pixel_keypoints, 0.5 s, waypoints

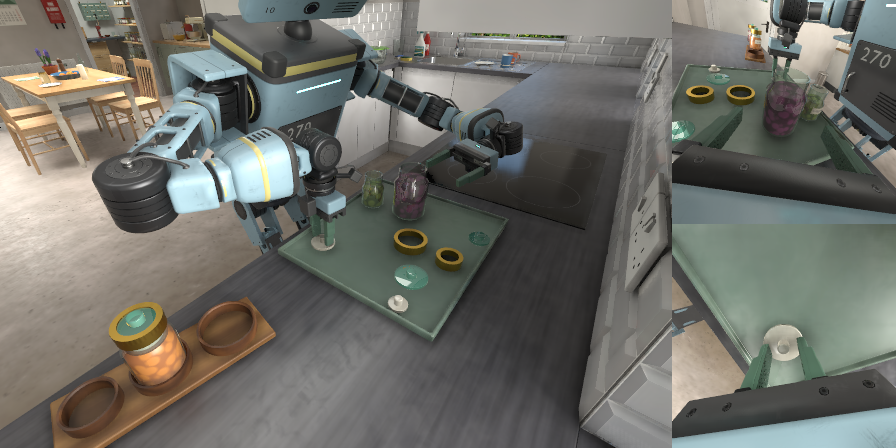R -31 26 737, 2 81 58, 65 43 -63, 36. L 283 -136 829, -88 46 -16, -41 -52 75, 110. Base. Camera 1381, -2 -82 -57

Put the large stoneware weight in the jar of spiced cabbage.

R483447500479508498492522503 L644392500
